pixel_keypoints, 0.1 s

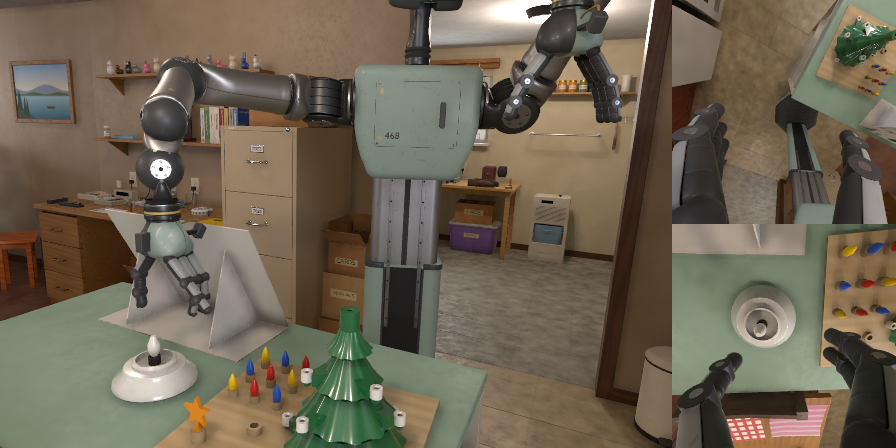R -294 137 825, 0 99 15, 92 6 -38, 95, tips 0 -59 146, 23 53 147, 0 53 147, -23 102 129. L 352 -177 744, -2 98 20, -100 -4 9, 126, tips 0 76 145, 23 -74 147, 0 -74 147, -23 -74 147. Base. Camera 471, 2 -98 -20

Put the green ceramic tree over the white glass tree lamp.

R350503459331603458379613465t500507500i500489500m500489500r500499501 L731211498675330498770333499 B500500500
